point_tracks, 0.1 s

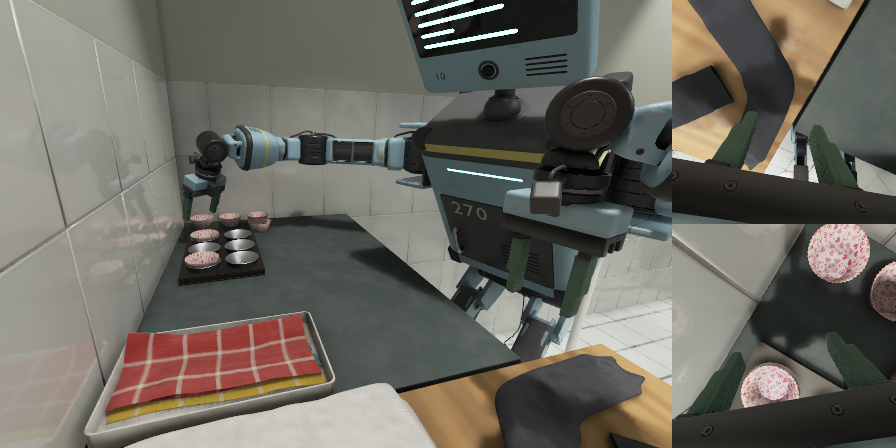R -408 -36 955, -34 83 44, 47 -26 84, 85. L 254 86 394, -3 95 30, -51 -27 82, 55. Base. Camera 357, 3 -95 -30
0: (205.8, 175.1, 0.902)
1: (184.1, 215.0, 0.910)
2: (213.3, 207.1, 0.999)
10: (563.4, 197.5, 0.358)
11: (510.8, 279.5, 0.424)
12: (573.5, 306.8, 0.363)
base: (0.000, 0.000, 0.000)

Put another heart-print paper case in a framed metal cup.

0: (206.5, 173.8, 0.945)
1: (184.8, 211.1, 0.956)
2: (212.8, 204.0, 1.044)
10: (563.3, 197.5, 0.358)
11: (510.8, 279.5, 0.424)
12: (573.5, 306.8, 0.363)
